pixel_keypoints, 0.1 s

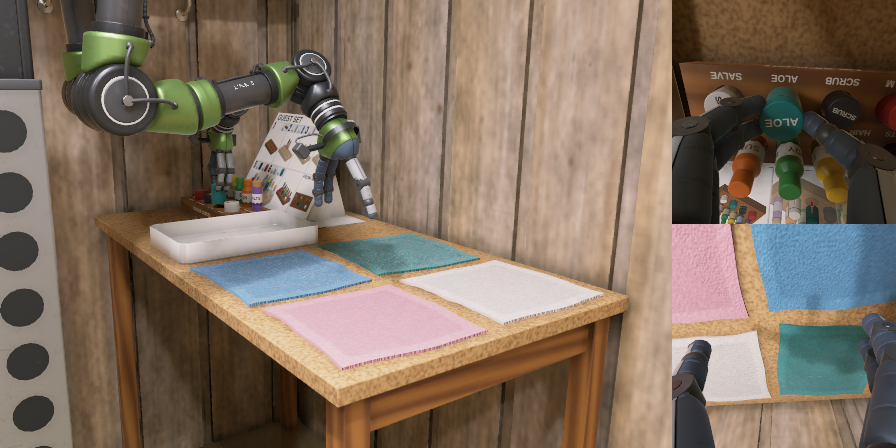R 18 -37 1141, 13 94 32, -58 -19 80, 126, tips 0 -75 146, 12 74 147, -12 74 147. L -307 -103 1655, -7 98 16, -52 -17 84, 29, tips 0 23 145, 12 -23 147, -12 -23 147. Base. Camera 1167, 1 -97 -22

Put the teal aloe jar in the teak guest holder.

R500371499534478500486459500 L385372501381440498386443505t500488496i500511497m500511497 B500500500
